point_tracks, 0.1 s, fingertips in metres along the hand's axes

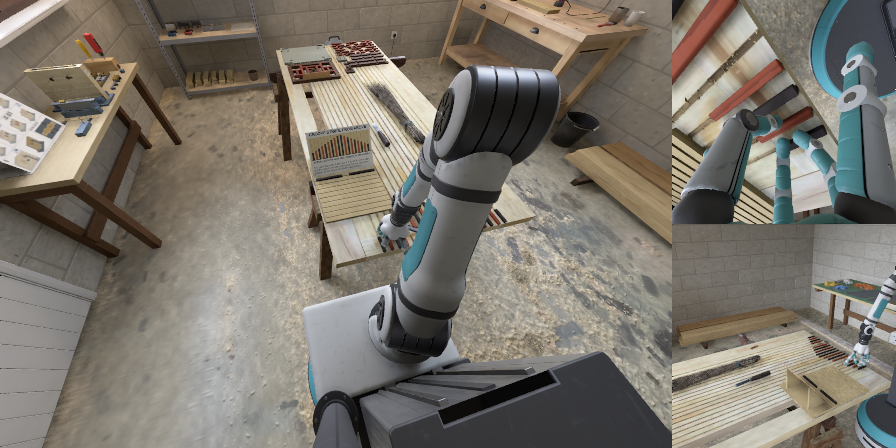R 211 58 883, 1 48 88, -97 22 -11, 20, tips 0 -17 146, 100 -33 140, 12 16 146, -11 13 146, -95 -31 143. Base. Head -15 56. Camera 1538, 0 -56 -83
0: (395.3, 222.9, 0.778)
1: (393.2, 236.4, 0.885)
2: (383.7, 238.8, 0.881)
3 thumb: (0.000, -0.017, 0.146)
4 index: (0.100, -0.033, 0.140)
5 middle: (0.012, 0.016, 0.146)
6 ring: (-0.011, 0.013, 0.146)
7 little: (-0.095, -0.031, 0.143)
base: (0.000, 0.000, 0.000)
head: (-0.260, 0.978)

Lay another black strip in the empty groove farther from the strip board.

0: (395.6, 219.3, 0.768)
1: (393.8, 233.5, 0.875)
2: (383.7, 235.7, 0.871)
3 thumb: (0.000, -0.018, 0.146)
4 index: (0.113, -0.037, 0.129)
5 middle: (0.011, 0.015, 0.147)
6 ring: (-0.011, 0.015, 0.147)
7 little: (-0.113, -0.037, 0.128)
head: (-0.257, 0.978)
